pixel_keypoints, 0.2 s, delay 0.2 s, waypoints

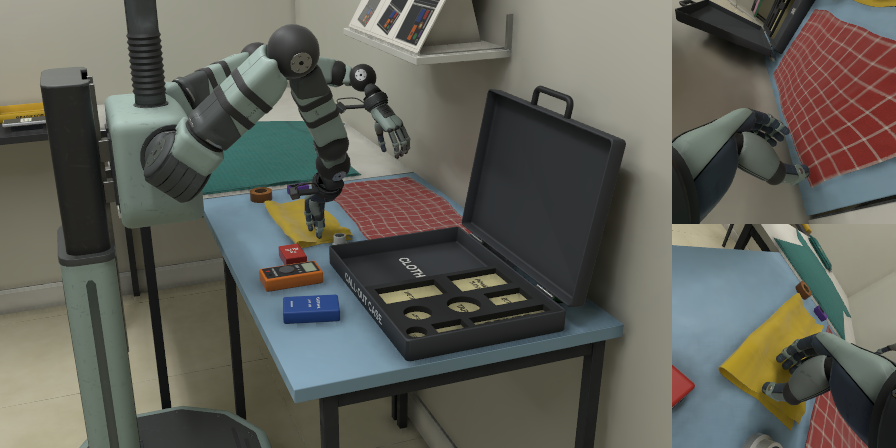R -44 12 1769, 2 93 36, -31 -33 89, 32, tips 13 17 105, 18 62 105, 3 62 105, -10 62 102. L 141 -187 2071, 17 88 45, -54 -29 79, 49, tips 12 -9 104, 18 -70 105, 3 -70 105, -11 -70 102. Base. Camera 1484, -2 -93 -37

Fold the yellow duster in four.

R477428502484514498474497508t500490500i500509500m500510500r500509500 L547324500547385499561393501t500500500i500500500m500500500r500500500 B499500500
